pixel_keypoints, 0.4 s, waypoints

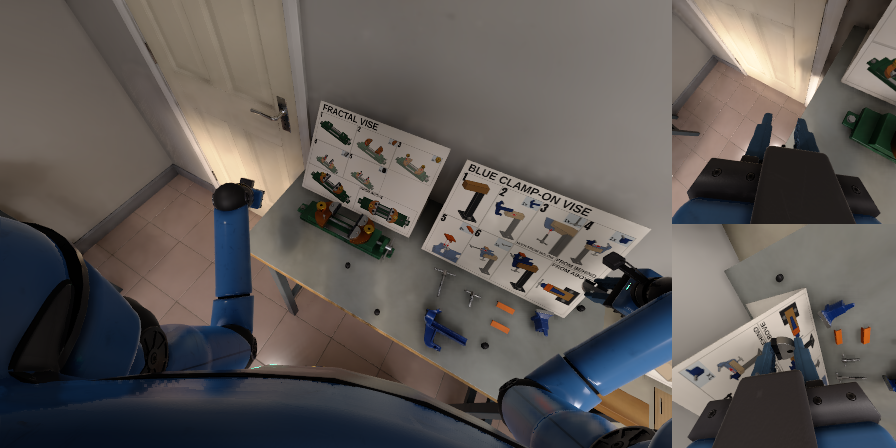R 602 153 661, 12 15 98, -61 79 -5, 29. L -255 -92 876, -7 -16 98, 97 24 11, 34. Base. Camera 1716, 0 -54 -84

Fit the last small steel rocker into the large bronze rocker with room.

R735587535699571532705596525 L406457500 B500500500
